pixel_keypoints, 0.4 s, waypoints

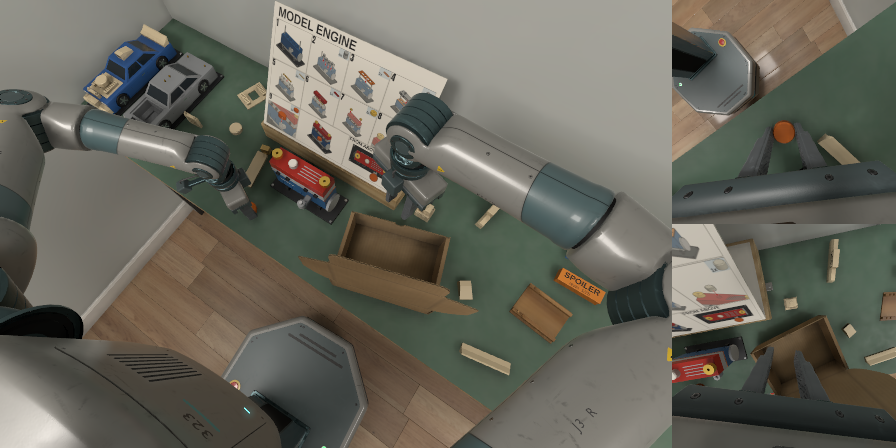R 130 -40 707, 7 34 94, 59 74 -31, 38. L -236 -43 933, 7 35 93, -48 -81 34, 39. Base. Camera 1698, -7 -35 -94

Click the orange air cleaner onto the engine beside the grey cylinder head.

R569428500553454500571485500 L397441482409461482416483486 B500501500
